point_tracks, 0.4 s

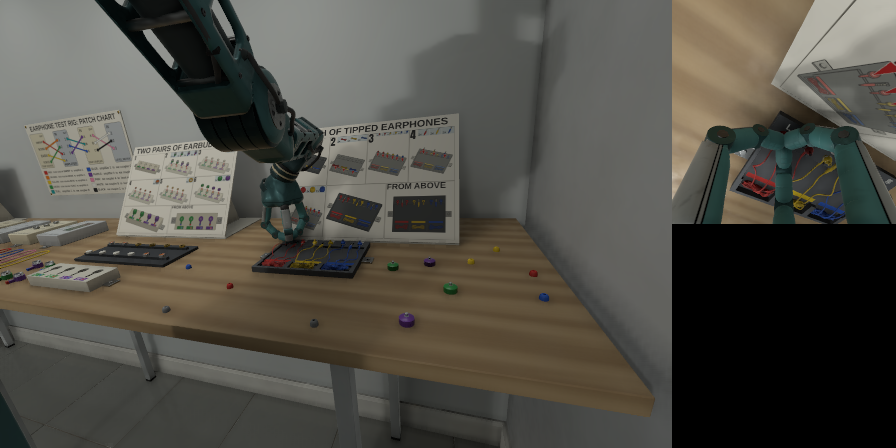R -111 41 711, 9 95 30, 96 0 -30, 0, tips 0 -8 135, 7 4 136, -7 4 137. Base. Camera 255, -10 -95 -30
0: (280.5, 190.6, 0.675)
1: (284.1, 240.2, 0.714)
2: (291.8, 240.4, 0.708)
3: (0.000, -0.008, 0.135)
4: (0.007, 0.004, 0.136)
5: (-0.007, 0.004, 0.137)
base: (0.000, 0.000, 0.000)

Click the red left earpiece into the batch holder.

0: (280.3, 189.6, 0.674)
1: (280.8, 239.3, 0.716)
2: (294.9, 239.5, 0.705)
3: (0.000, -0.017, 0.136)
4: (0.014, 0.008, 0.136)
5: (-0.014, 0.008, 0.137)
